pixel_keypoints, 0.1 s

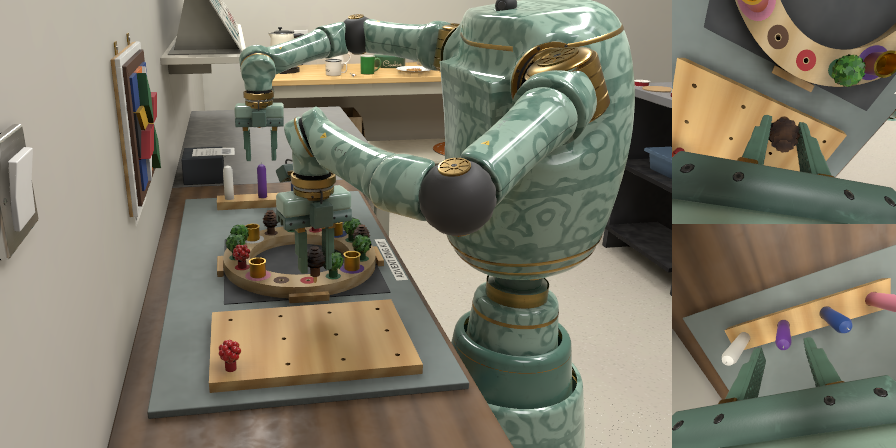R -178 -164 1578, 0 93 36, 100 -3 7, 48. L -34 63 1082, 0 93 36, 93 -14 34, 31. Base. Camera 557, 0 -93 -36

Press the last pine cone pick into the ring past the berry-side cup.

R423321500411397500439396500 L458444536465543530455546539 B500500500
